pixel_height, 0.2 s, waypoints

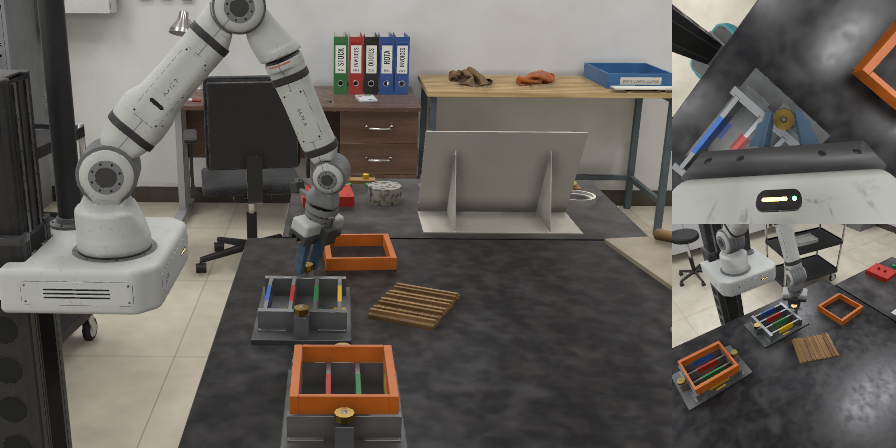R -58 648 1728, -23 96 19, 69 2 72, 31. Base. Camera 719, 0 31 95, 100 -1 0

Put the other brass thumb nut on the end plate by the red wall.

R306265070500500500508 B500500500
